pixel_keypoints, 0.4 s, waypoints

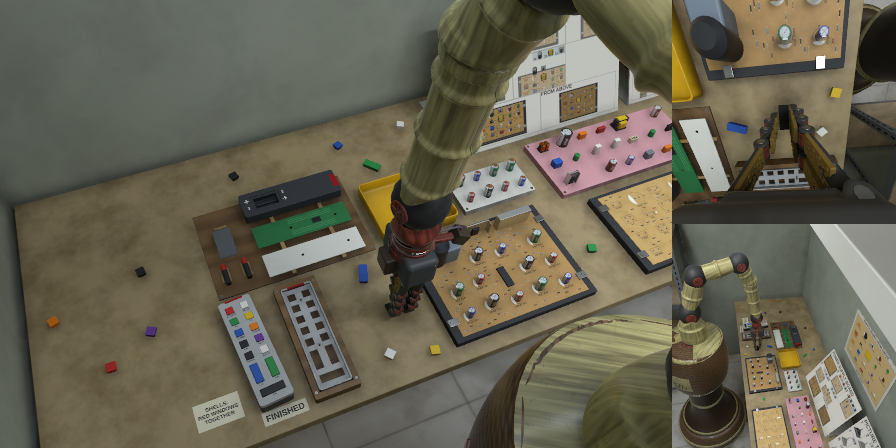R 109 131 1037, -2 59 81, 33 77 -55, 15. Base. Camera 957, 2 -60 -80

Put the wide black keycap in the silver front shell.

R542579431533625436540648438
